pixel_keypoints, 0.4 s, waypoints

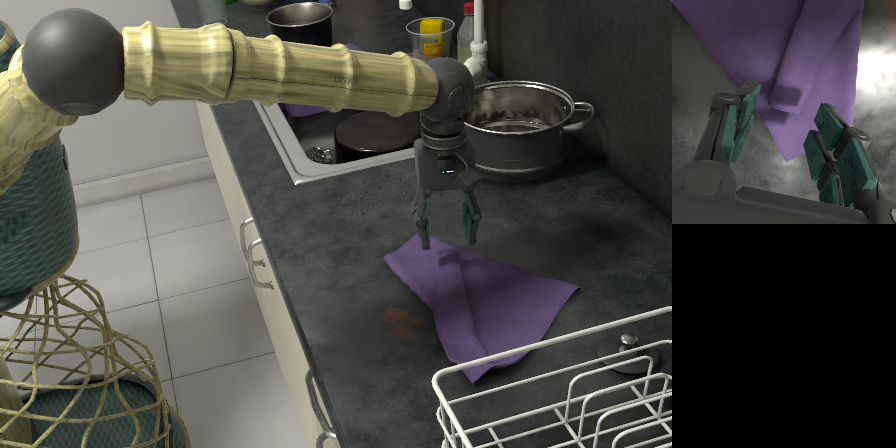R 167 8 1271, 9 83 56, -99 11 0, 56. Camera 1677, -10 -83 -54

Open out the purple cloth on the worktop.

R608408499634507498585514499
